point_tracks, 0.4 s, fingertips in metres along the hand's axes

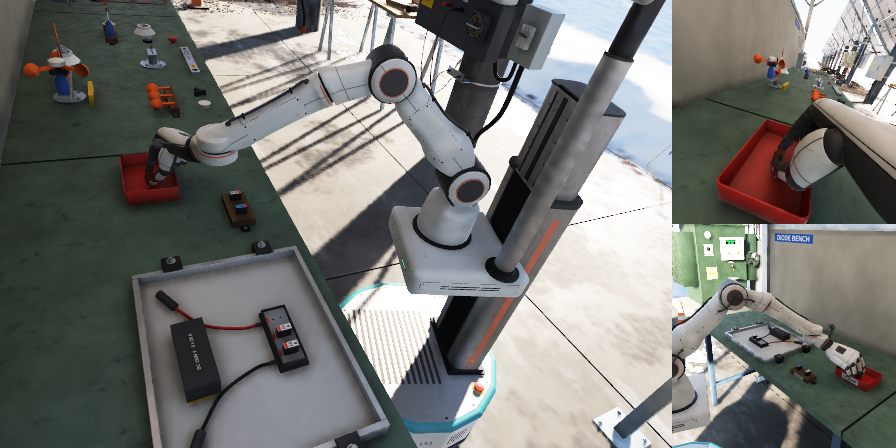R -494 -138 1161, -63 59 50, -36 -80 48, 11, tips 21 42 176, 23 84 178, 10 64 89, -15 61 79, -31 59 73. Camera 716, 15 -77 -62
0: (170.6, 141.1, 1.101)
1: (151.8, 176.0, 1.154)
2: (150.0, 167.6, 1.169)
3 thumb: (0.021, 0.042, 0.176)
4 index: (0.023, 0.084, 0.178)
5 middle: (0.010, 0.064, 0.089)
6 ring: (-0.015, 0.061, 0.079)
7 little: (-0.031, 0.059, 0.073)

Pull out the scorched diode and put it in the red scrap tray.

0: (170.7, 141.4, 1.101)
1: (152.0, 176.1, 1.155)
2: (150.3, 168.0, 1.169)
3 thumb: (0.021, 0.041, 0.176)
4 index: (0.022, 0.085, 0.178)
6 ring: (-0.014, 0.061, 0.079)
7 little: (-0.030, 0.059, 0.073)
